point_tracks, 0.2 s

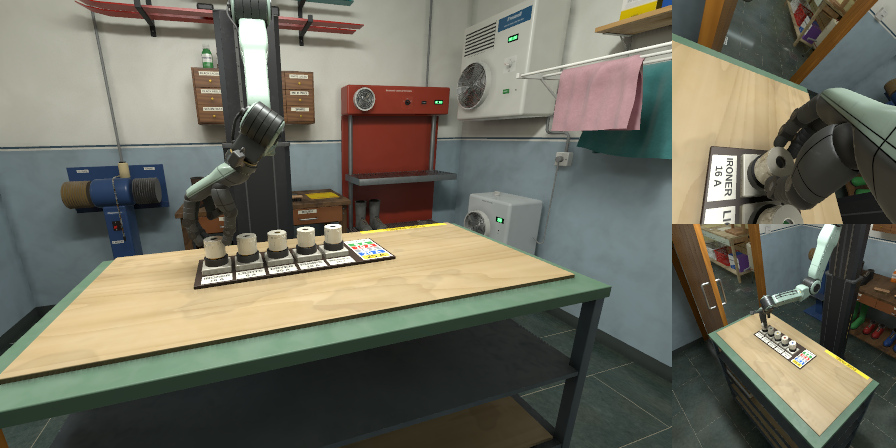R -265 29 685, 2 96 27, -98 -3 18, 36, tips 19 27 149, 31 84 150, 7 81 149, -14 51 67. Base. Camera 300, -2 -96 -27
0: (206.0, 180.9, 0.653)
1: (224.7, 236.7, 0.680)
2: (201.2, 235.6, 0.690)
3: (0.019, 0.027, 0.149)
4: (0.031, 0.084, 0.150)
5: (0.007, 0.081, 0.149)
6: (-0.014, 0.051, 0.067)
base: (0.000, 0.000, 0.000)

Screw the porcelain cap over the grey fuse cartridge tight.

0: (205.6, 181.1, 0.652)
1: (224.4, 236.9, 0.679)
2: (200.7, 236.0, 0.688)
3: (0.020, 0.028, 0.148)
5: (0.008, 0.082, 0.149)
